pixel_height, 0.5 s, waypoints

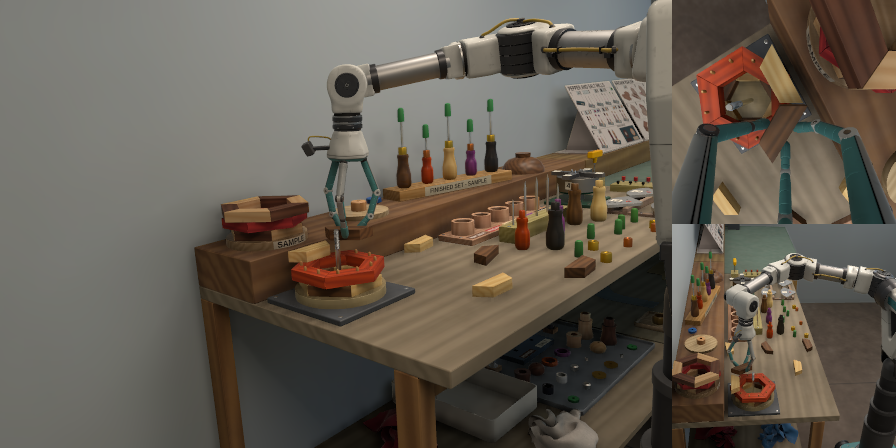R 6 281 1203, -6 100 2, 27 0 96, 35, tips 0 -31 199, 17 12 198, -16 12 199. Base. Camera 403, -2 22 98, 100 7 0

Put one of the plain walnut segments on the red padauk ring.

R348240096501500501485t500509498i499494499m502493499 B500500500
